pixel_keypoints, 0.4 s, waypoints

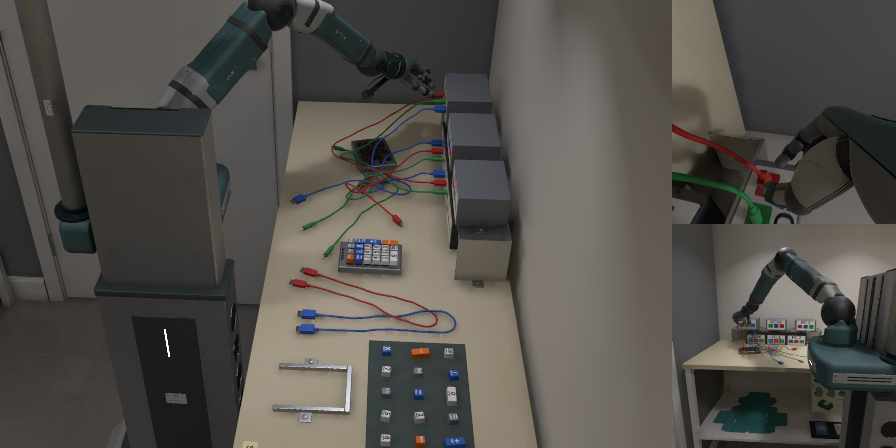R 245 -352 2177, 75 54 38, 13 -69 71, 10, tips 15 29 123, 16 64 125, 6 43 73. Base. Camera 1184, 0 -80 -60

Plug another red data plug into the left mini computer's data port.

R547235489580283489581271491t500497500i499503500m500500501 B500500500
